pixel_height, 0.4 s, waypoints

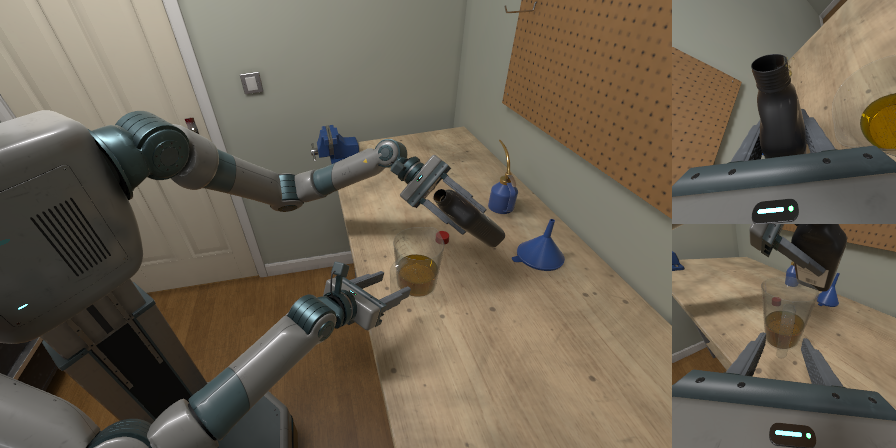R 66 632 555, 64 43 64, 71 0 -71, 66. L 262 528 647, 64 38 -67, -67 70 -25, 56. Camera 718, -7 62 78, 99 11 0

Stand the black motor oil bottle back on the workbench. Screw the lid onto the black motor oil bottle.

R372299135499512502500 L483231197490509535490
